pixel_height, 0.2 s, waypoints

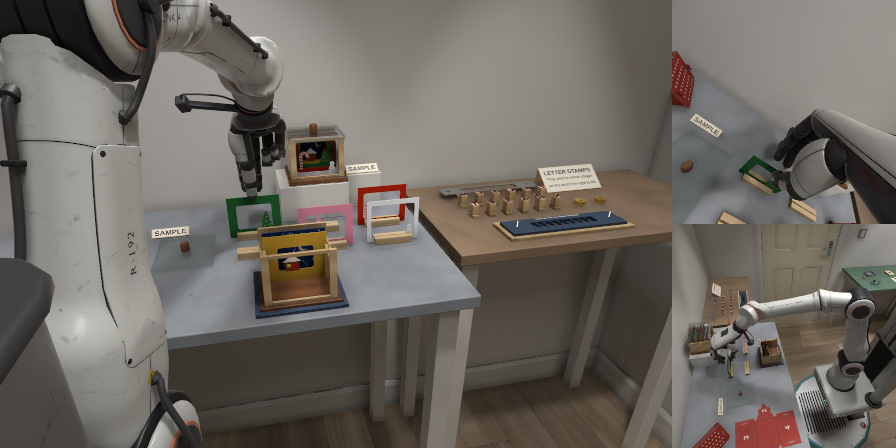R -181 332 885, -1 100 5, -18 -5 98, 15, tips 21 49 177, 33 85 178, 8 84 178, -14 57 94, -30 55 85. Base. Camera 450, -1 43 90, 100 2 0

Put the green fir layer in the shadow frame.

R251191105500500500492t500505500i500495500m500495500r500500499l500500500 B500500500
